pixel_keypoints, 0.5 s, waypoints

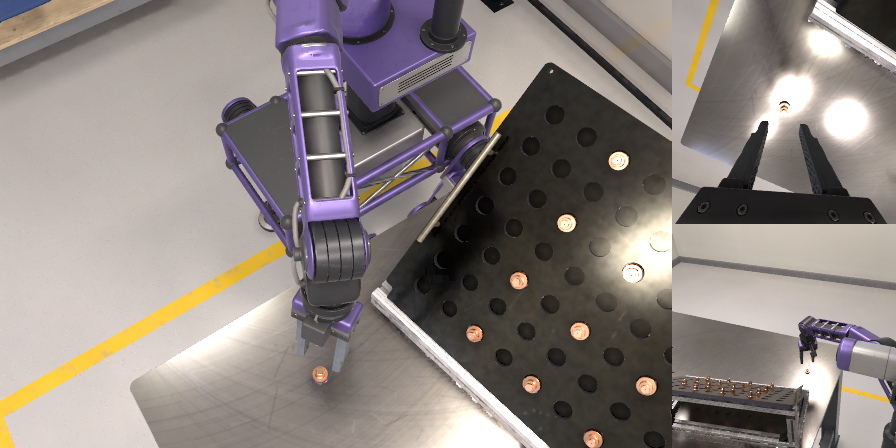R -21 182 908, -8 63 77, 90 38 -21, 43. Camera 1835, -2 -47 -88

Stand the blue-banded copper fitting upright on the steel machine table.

R490616481464671484504700484
